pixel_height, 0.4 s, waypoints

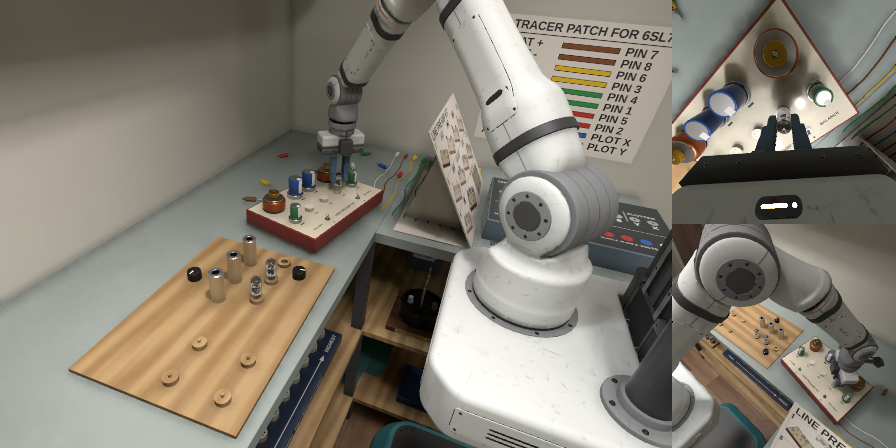R 34 446 965, 0 100 -1, 94 0 34, 20. Base. Camera 537, 3 52 85, 100 -6 0

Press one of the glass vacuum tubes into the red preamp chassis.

R337179084500498501490 B500500499
